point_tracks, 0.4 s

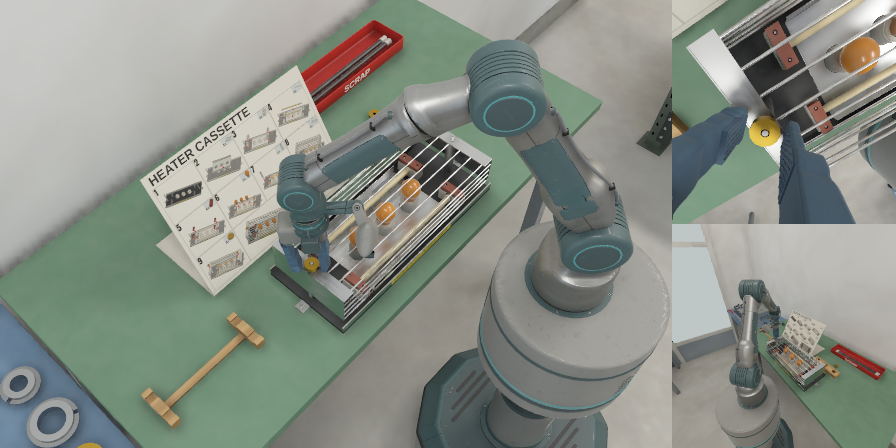R -29 75 1439, 13 58 81, 99 -7 -11, 38. Base. Camera 1347, -2 -58 -82
0: (310.5, 226.4, 1.342)
1: (305.4, 262.5, 1.442)
2: (334.9, 260.6, 1.436)
base: (0.000, 0.000, 0.000)

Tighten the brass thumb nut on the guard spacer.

0: (309.8, 225.3, 1.344)
1: (308.0, 266.6, 1.438)
2: (324.6, 244.0, 1.459)
